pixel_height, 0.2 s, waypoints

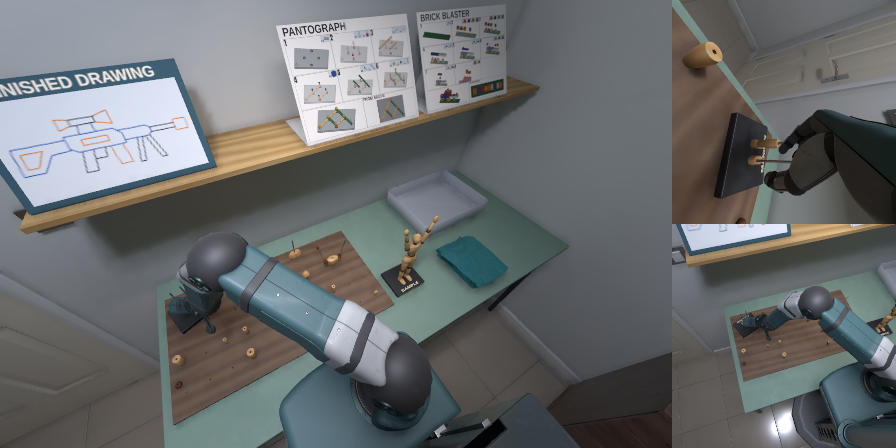R -497 826 396, -14 84 53, -98 -7 -16, 19, tips 15 23 125, 16 70 126, 6 43 74. Base. Head -28 47. Camera 947, 0 73 68, 100 0 0

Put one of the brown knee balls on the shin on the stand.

R197298125487514502501t500500500i500500500m500500500
